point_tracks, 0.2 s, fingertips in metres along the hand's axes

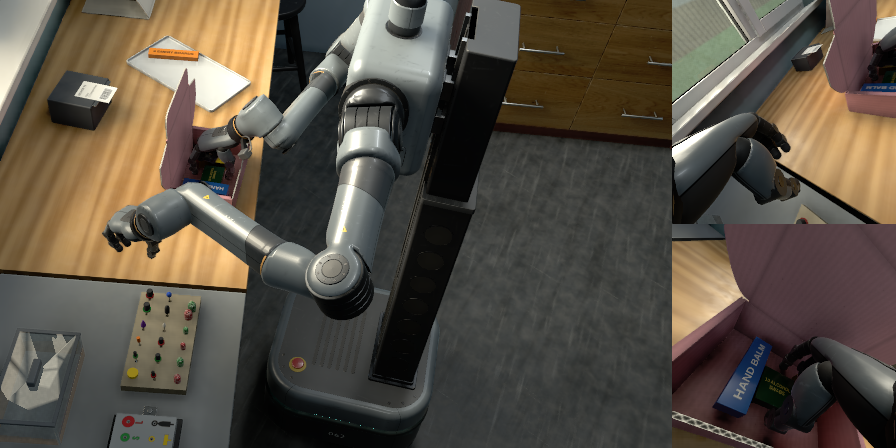R -289 -125 1835, -11 66 75, -96 -26 9, 40, tips 17 9 124, 27 87 125, 6 44 74, -13 40 66. L -385 40 1541, -6 61 79, 80 50 -32, 39, tips 16 -19 124, 26 -74 125, 6 -74 125, -15 -75 121. Base. Camera 2095, 11 -66 -74
0: (211.5, 131.8, 1.745)
1: (223.9, 173.0, 1.832)
2: (199.8, 166.6, 1.837)
3 thumb: (0.017, 0.009, 0.124)
4 index: (0.027, 0.087, 0.125)
5 middle: (0.006, 0.044, 0.074)
6 ring: (-0.013, 0.040, 0.066)
10: (131.0, 205.5, 1.446)
11: (150.7, 251.2, 1.532)
12: (129.2, 235.9, 1.551)
13 thumb: (0.016, -0.019, 0.124)
14 index: (0.026, -0.074, 0.125)
15 middle: (0.006, -0.074, 0.125)
16 ring: (-0.015, -0.075, 0.121)
base: (0.000, 0.000, 0.000)

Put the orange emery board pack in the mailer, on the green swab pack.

0: (211.1, 117.0, 1.709)
1: (223.0, 159.7, 1.796)
2: (199.6, 153.3, 1.801)
3 thumb: (0.017, 0.010, 0.124)
4 index: (0.027, 0.084, 0.125)
10: (131.1, 205.4, 1.446)
11: (150.8, 251.1, 1.532)
12: (129.2, 235.8, 1.551)
13 thumb: (0.017, -0.019, 0.124)
15 middle: (0.006, -0.075, 0.125)
